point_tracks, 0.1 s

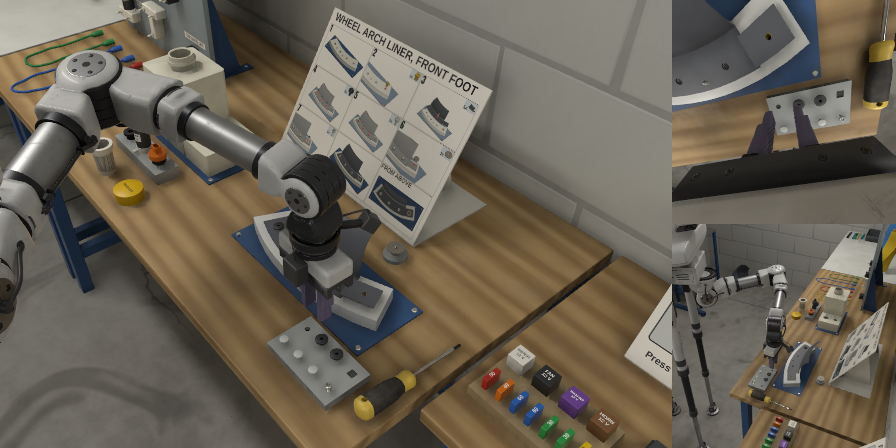R -29 119 987, 0 75 67, 63 52 -58, 27. Base. Camera 814, 0 -75 -66
0: (314.0, 244.8, 0.907)
1: (306.0, 294.1, 1.001)
2: (325.3, 312.7, 0.974)
base: (0.000, 0.000, 0.000)

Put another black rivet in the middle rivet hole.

0: (318.6, 260.6, 0.900)
1: (310.7, 309.5, 0.992)
2: (330.5, 328.4, 0.965)
